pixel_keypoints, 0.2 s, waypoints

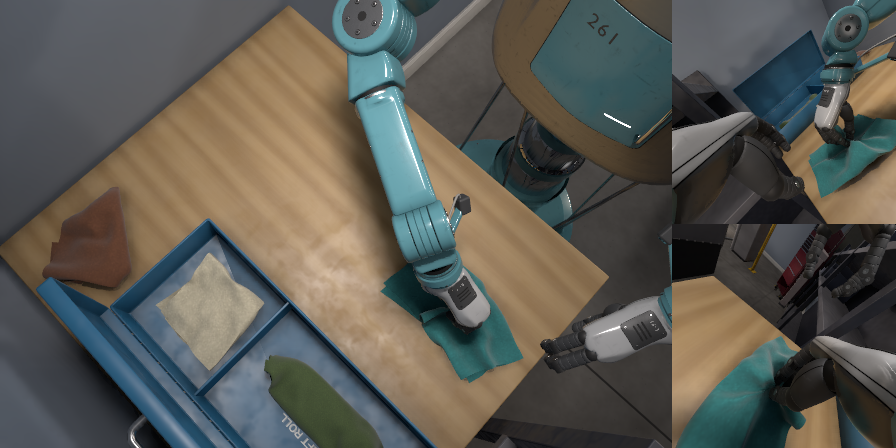R 188 132 890, -1 28 96, 63 75 -21, 0, tips 17 37 124, 22 52 126, 4 51 125. L 310 154 760, -25 27 93, 83 -43 35, 41, tips 15 -19 124, 21 -75 125, 4 -75 125. Base. Camera 1773, 1 -29 -96

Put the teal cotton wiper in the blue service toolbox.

R637603483615614485623629485t500517494i498488495m501495497 L793655500743650501711686499t500500500i500500500m500500500 B500500500
